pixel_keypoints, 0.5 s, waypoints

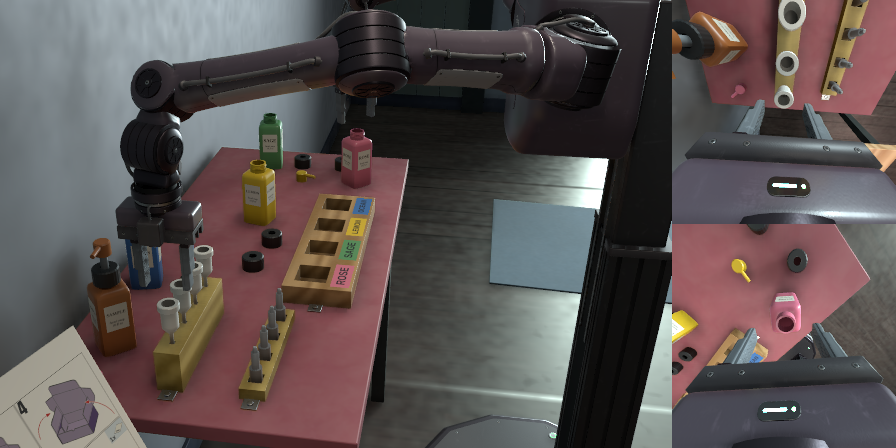R 48 -261 1822, -1 90 45, 78 -27 56, 80. L -250 81 1120, -1 89 45, 99 8 -13, 55. Base. Camera 762, 1 -89 -45

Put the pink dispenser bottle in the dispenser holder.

R522262501505341502537330501 L323470500 B500500500
